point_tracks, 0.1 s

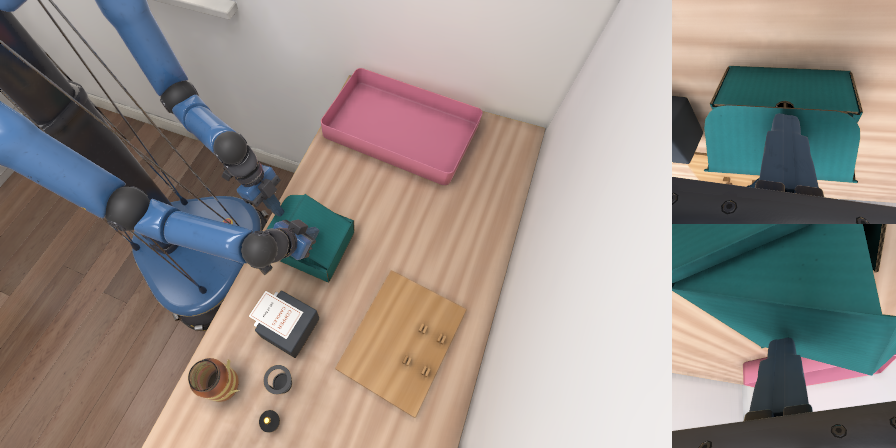R -60 24 1107, 45 -14 88, -79 -53 32, 0. L -155 -36 1147, 39 62 67, 58 -74 34, 0. Base. Camera 1123, -6 -46 -89
0: (285.7, 240.3, 1.001)
1: (314.7, 234.4, 1.104)
2: (308.7, 230.2, 1.110)
10: (252.8, 177.9, 1.066)
11: (278.9, 206.6, 1.151)
12: (274.2, 212.1, 1.144)
base: (0.000, 0.000, 0.000)

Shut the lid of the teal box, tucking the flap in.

0: (285.8, 240.3, 1.001)
1: (314.8, 234.4, 1.103)
2: (308.7, 230.3, 1.110)
10: (256.8, 181.3, 1.074)
11: (282.4, 209.5, 1.158)
12: (277.7, 215.0, 1.151)
